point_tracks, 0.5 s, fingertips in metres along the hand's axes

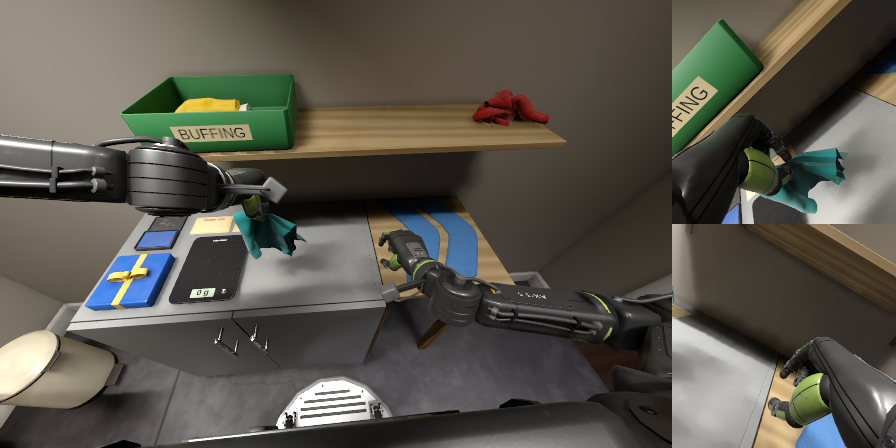R 120 71 568, -26 25 93, -7 -97 24, 17, tips 15 24 124, 15 69 125, 6 43 74, -10 40 66, -21 39 60. L -149 -22 456, 1 55 83, -8 83 -55, 0, tips 15 -40 122, 17 -55 123, 7 -45 63, -10 -43 56, -22 -42 51. Base. Camera 1381, 0 -67 -74
0: (409.2, 243.0, 0.456)
1: (383.2, 258.4, 0.563)
2: (381.4, 243.9, 0.572)
3 thumb: (0.015, 0.024, 0.124)
4 index: (0.015, 0.069, 0.125)
5 middle: (0.006, 0.043, 0.074)
6 ring: (-0.010, 0.040, 0.066)
7 little: (-0.021, 0.039, 0.060)
10: (240.4, 167.2, 0.356)
11: (260.5, 216.1, 0.450)
12: (263.0, 208.2, 0.461)
13 thumb: (0.015, -0.040, 0.122)
14 index: (0.017, -0.055, 0.123)
15 middle: (0.007, -0.045, 0.063)
16 ring: (-0.010, -0.043, 0.056)
17 little: (-0.022, -0.042, 0.051)
base: (0.000, 0.000, 0.000)

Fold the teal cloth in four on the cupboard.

0: (409.2, 242.9, 0.456)
1: (383.2, 258.3, 0.563)
2: (381.4, 243.8, 0.572)
10: (240.8, 166.8, 0.357)
11: (260.7, 215.7, 0.451)
12: (263.3, 207.8, 0.462)
13 thumb: (0.016, -0.045, 0.121)
14 index: (0.017, -0.051, 0.122)
16 ring: (-0.011, -0.043, 0.056)
17 little: (-0.022, -0.041, 0.052)
